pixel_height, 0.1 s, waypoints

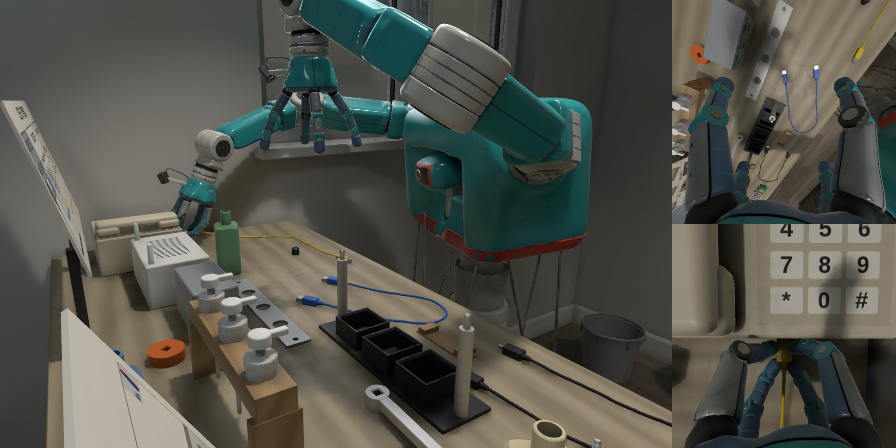R -362 302 1051, -34 92 -20, 20 28 94, 16, tips 0 -17 123, 17 0 123, 0 13 122, -13 0 123. L -39 66 731, 0 100 0, -20 0 98, 126, tips 0 73 123, 73 0 123, 0 -73 123, -73 0 123. Base. Camera 351, 0 27 96, 100 1 0

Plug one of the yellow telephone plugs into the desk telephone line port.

R186229050500500501484t500505497i491500496m500493497r508500496 L310141285 B500500499
